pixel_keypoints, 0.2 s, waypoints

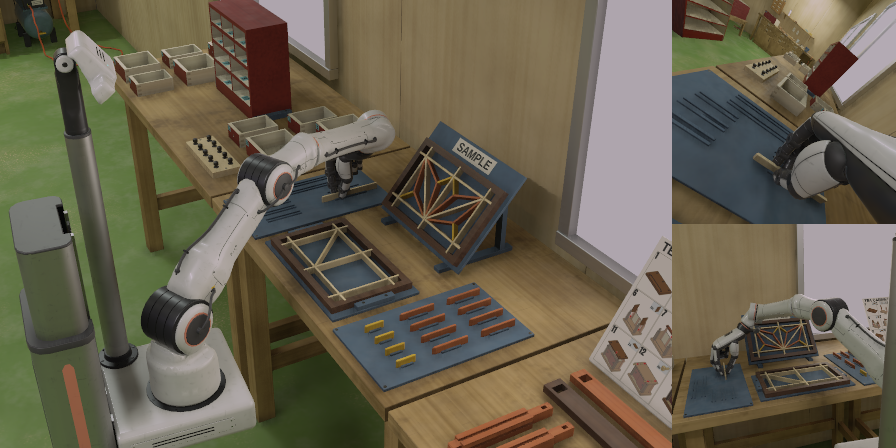R 12 -92 2512, -2 81 59, -46 -53 71, 0, tips 21 56 176, 33 77 179, 9 78 178, -14 57 88, -30 56 80. Base. Camera 1233, -2 -86 -51

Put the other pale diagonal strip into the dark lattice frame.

R504391498t504530488i497484494m499486493r500501495l500501496 B500500500
